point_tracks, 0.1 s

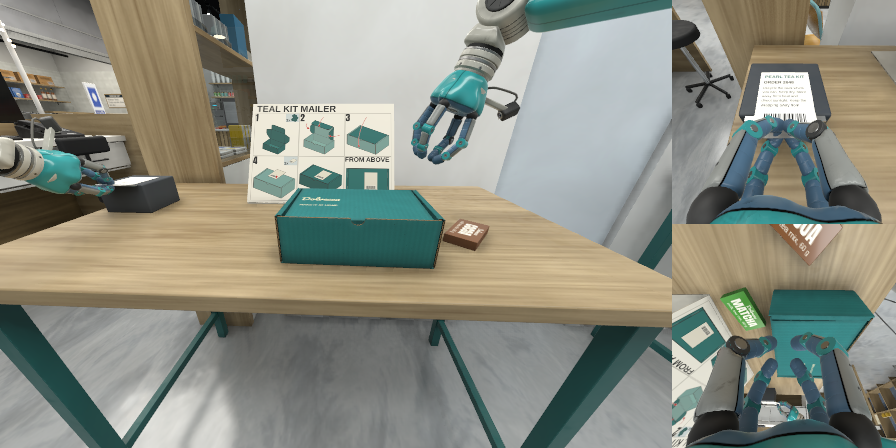R 170 -130 412, -35 83 44, -71 7 -70, 25, tips 0 -20 123, 19 0 123, 0 19 123, -19 0 123. L -536 -93 521, 4 9 99, 72 -69 3, 2, tips 0 7 123, 8 0 123, 0 -8 124, -9 0 123. Base. Head -4 24. Camera 212, 0 -91 -41
0: (467.4, 80.0, 0.359)
1: (432.6, 154.1, 0.428)
2: (422.1, 150.3, 0.396)
3: (0.000, -0.020, 0.123)
4: (0.019, 0.000, 0.123)
5: (0.000, 0.019, 0.123)
6: (-0.019, 0.000, 0.123)
10: (33.0, 165.0, 0.402)
11: (107.9, 179.8, 0.521)
12: (100.8, 186.3, 0.521)
13: (0.000, 0.007, 0.123)
14: (0.008, 0.000, 0.123)
15: (0.000, -0.008, 0.124)
16: (-0.009, 0.000, 0.123)
base: (0.000, 0.000, 0.000)
head: (-0.073, 0.420)

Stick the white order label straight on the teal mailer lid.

0: (467.6, 79.8, 0.359)
1: (432.8, 154.0, 0.427)
2: (422.3, 150.1, 0.395)
3: (0.000, -0.020, 0.122)
4: (0.020, 0.000, 0.123)
5: (0.000, 0.020, 0.123)
6: (-0.020, 0.000, 0.123)
10: (27.3, 154.8, 0.394)
11: (104.4, 172.7, 0.514)
12: (97.8, 178.6, 0.513)
13: (0.000, 0.003, 0.121)
14: (0.001, 0.000, 0.119)
15: (0.000, -0.001, 0.120)
16: (-0.004, 0.000, 0.120)
